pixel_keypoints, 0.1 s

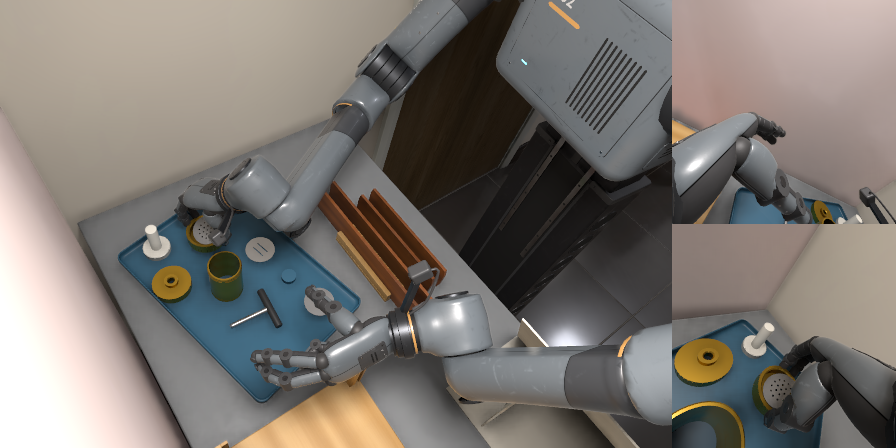R -235 7 915, -12 55 82, -83 -51 23, 62, tips 17 9 124, 27 88 125, 6 86 125, -13 40 58. L -62 137 671, -83 -24 50, 51 -68 53, 96, tips 17 13 122, 29 -106 123, 6 -107 125, -13 -40 67. Base. Camera 832, 12 -56 -82

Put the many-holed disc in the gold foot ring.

R388440502408512507376490496t502520498i499489500m500490499r500501499 L531701500476602500429703500t500500500r500500500 B500500500
